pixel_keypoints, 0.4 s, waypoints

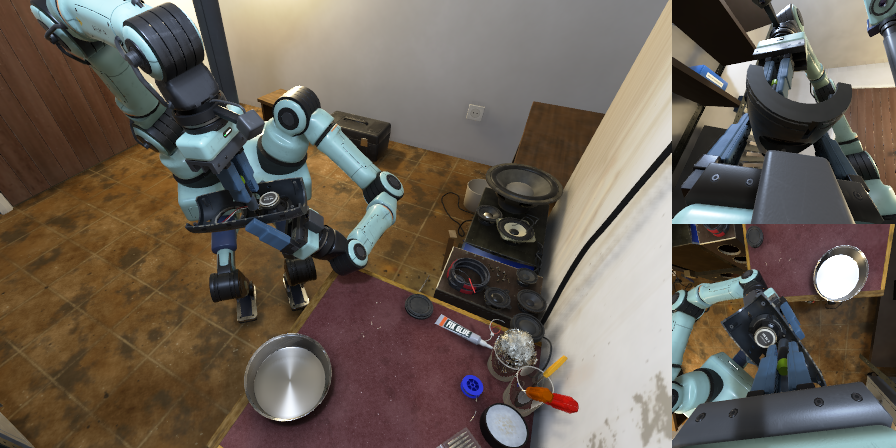R -147 -56 541, 21 67 72, -36 73 -58, 15. L -136 -30 601, -73 -45 -51, -2 -73 68, 88. Camera 624, -1 -74 -67

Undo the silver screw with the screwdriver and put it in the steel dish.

R375352507408444499411454512 L474516499427445494419502505
